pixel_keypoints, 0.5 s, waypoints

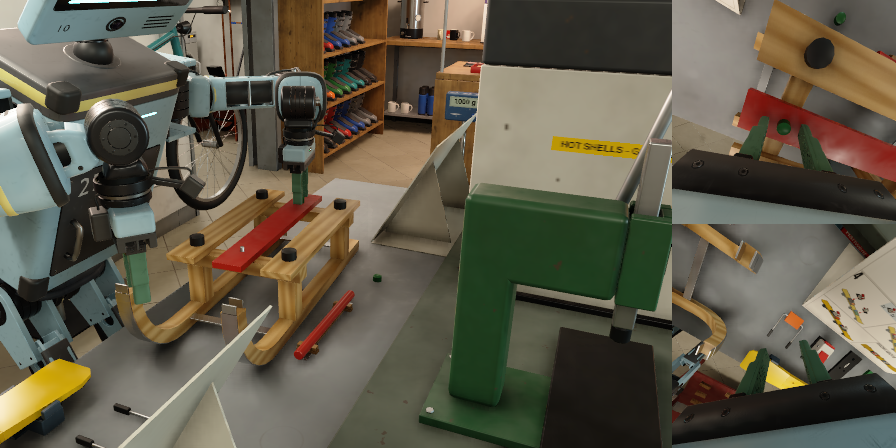R -263 82 810, 0 93 37, 44 33 -83, 43. L -80 -65 1370, 0 93 38, -17 37 -91, 42. Base. Camera 1436, 1 -93 -38

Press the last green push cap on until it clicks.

R291463500 L471363485469449485475436486 B500500500
